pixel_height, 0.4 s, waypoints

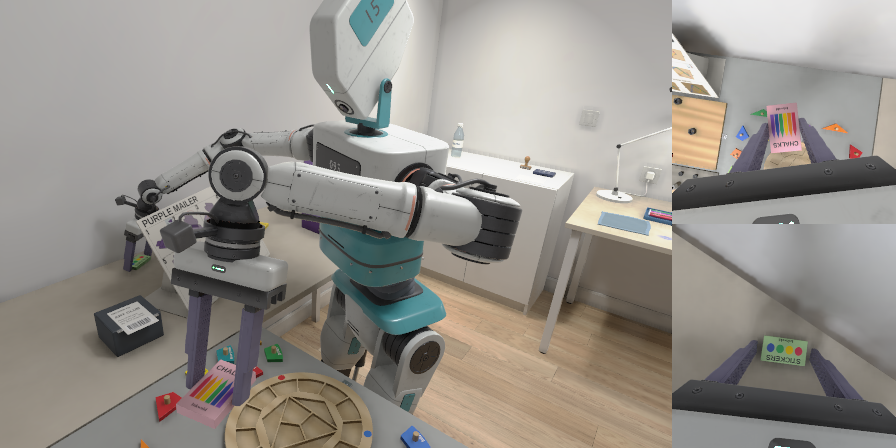R -628 717 1284, -30 95 7, 22 0 98, 97. L -129 401 414, -10 96 -26, -93 0 36, 55. Base. Camera 734, 2 40 92, 100 -4 0

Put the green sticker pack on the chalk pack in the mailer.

R137258018500500500494 L217383333500500500497 B500500500
